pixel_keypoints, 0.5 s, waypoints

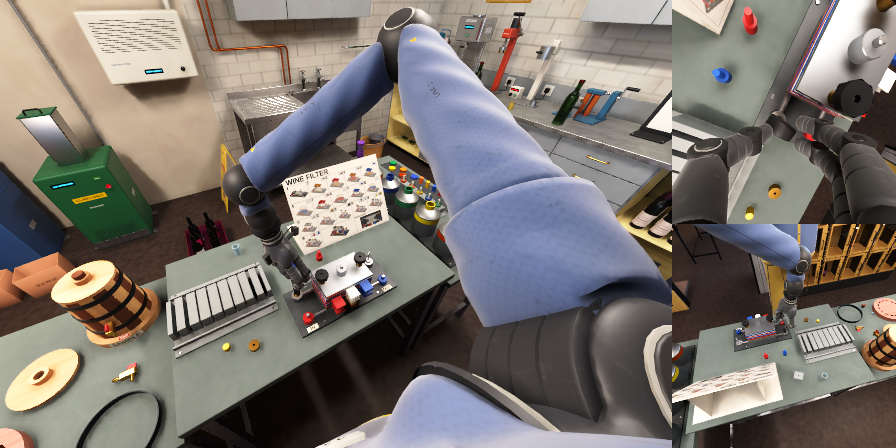R -134 169 775, 19 73 66, 78 29 -55, 28, tips 0 -26 176, 15 25 178, -15 24 178. Base. Camera 775, 0 -74 -67

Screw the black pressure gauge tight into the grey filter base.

R444542499448583482465575517t500499500i500501500m500501500 B500500500
